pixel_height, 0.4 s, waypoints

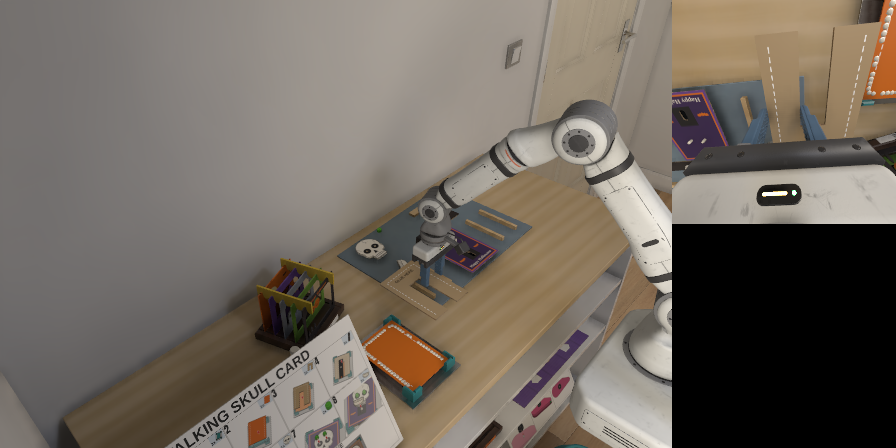R 195 961 1057, 1 100 1, -72 1 -69, 45. Base. Camera 1049, -3 59 80, 100 5 0

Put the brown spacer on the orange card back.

R423318069499502500490 B500500500
